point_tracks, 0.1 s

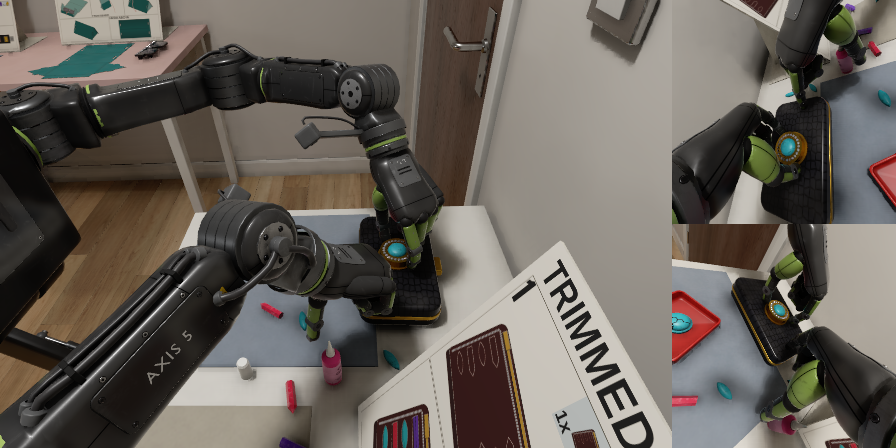R 22 109 518, 8 75 66, 84 -40 35, 69, tips 15 -12 123, 15 100 125, 6 44 74, -10 40 66, -21 39 59. L 90 34 589, 6 76 65, -46 -56 69, 31, tips 16 -15 124, 15 -79 125, 6 -44 65, -10 -41 58, -22 -41 53. Base. Camera 475, -5 -75 -66
0: (346.7, 240.8, 0.439)
1: (322.7, 325.6, 0.502)
2: (380.5, 292.1, 0.534)
3: (0.015, -0.012, 0.123)
4: (0.015, 0.100, 0.125)
5: (0.006, 0.044, 0.074)
6: (-0.010, 0.040, 0.066)
7: (-0.021, 0.039, 0.059)
10: (400.7, 178.1, 0.511)
11: (387.5, 236.4, 0.607)
12: (407.6, 257.5, 0.572)
13: (0.016, -0.015, 0.124)
14: (0.015, -0.079, 0.125)
15: (0.006, -0.044, 0.065)
16: (-0.010, -0.041, 0.058)
17: (-0.022, -0.041, 0.053)
base: (0.000, 0.000, 0.000)

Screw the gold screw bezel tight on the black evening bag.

0: (347.4, 244.9, 0.444)
1: (326.4, 326.1, 0.509)
2: (374.3, 299.1, 0.536)
4: (0.017, 0.091, 0.127)
10: (401.4, 178.0, 0.511)
11: (382.5, 238.8, 0.604)
12: (412.3, 254.5, 0.576)
13: (0.016, -0.014, 0.124)
15: (0.007, -0.044, 0.066)
